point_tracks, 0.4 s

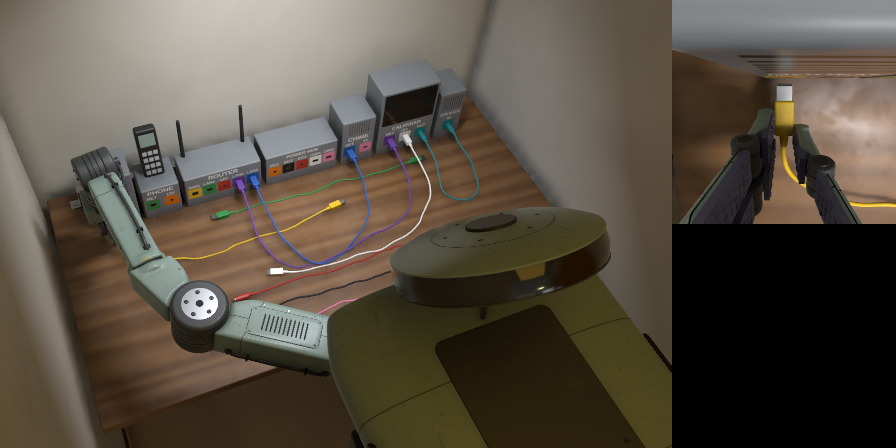R -472 12 1553, -13 45 88, 92 -28 28, 14. Base. Camera 2123, 6 -61 -79
0: (104.6, 201.5, 1.447)
1: (105.0, 230.8, 1.548)
2: (121.0, 226.4, 1.557)
base: (0.000, 0.000, 0.000)

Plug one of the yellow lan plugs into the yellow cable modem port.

0: (103.3, 195.5, 1.456)
1: (107.0, 224.1, 1.559)
2: (116.4, 221.5, 1.565)
